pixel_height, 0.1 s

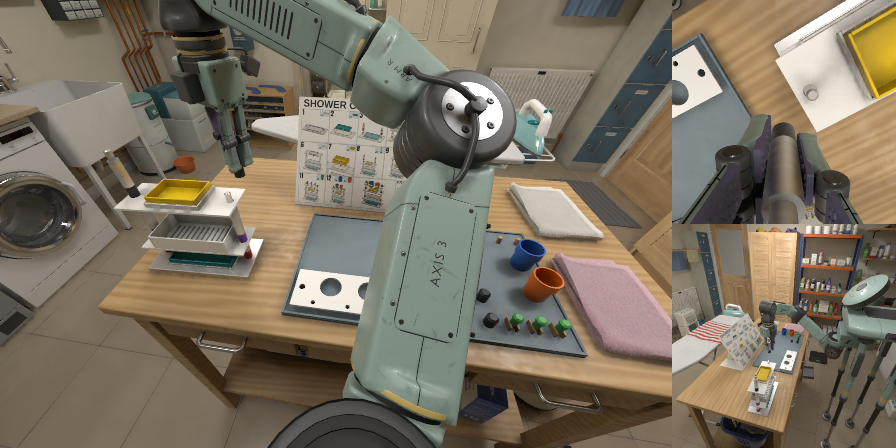R -177 219 413, 1 100 -1, -81 1 59, 17. Base. Head 8 42. Camera 493, 0 68 74, 100 0 0

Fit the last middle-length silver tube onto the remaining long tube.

R217155275501500500491 B500500500 E500500
